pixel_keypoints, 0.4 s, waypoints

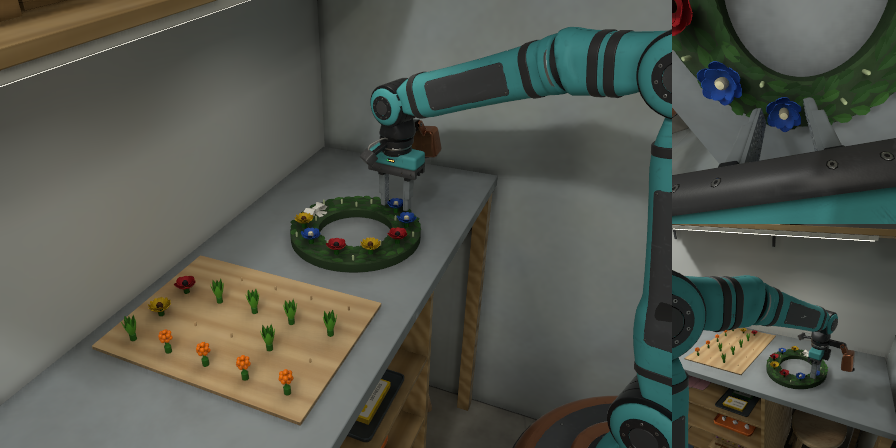R 130 -49 1348, 4 86 50, -84 -25 49, 43. Camera 692, -4 -86 -51

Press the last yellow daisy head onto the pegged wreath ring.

R543364465556449467531439467
